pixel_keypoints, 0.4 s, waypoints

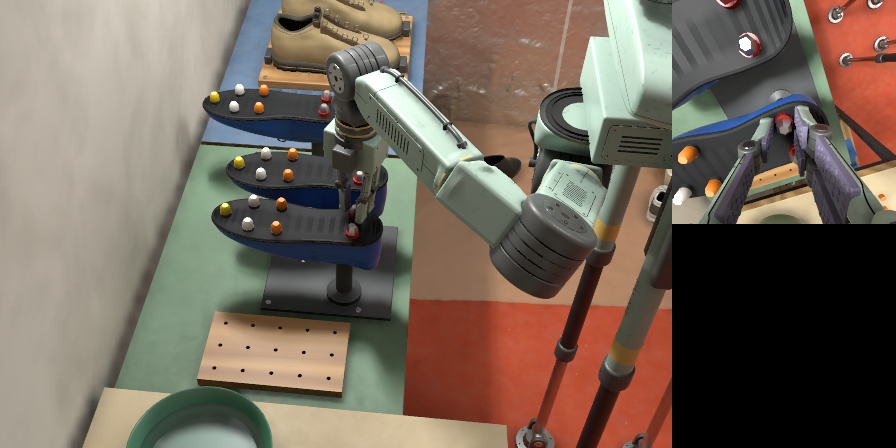R 30 -33 1334, 0 72 70, 88 34 -34, 22. Base. Camera 1869, 0 -71 -70

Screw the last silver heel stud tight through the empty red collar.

R519378500512465497523470504 B500500500
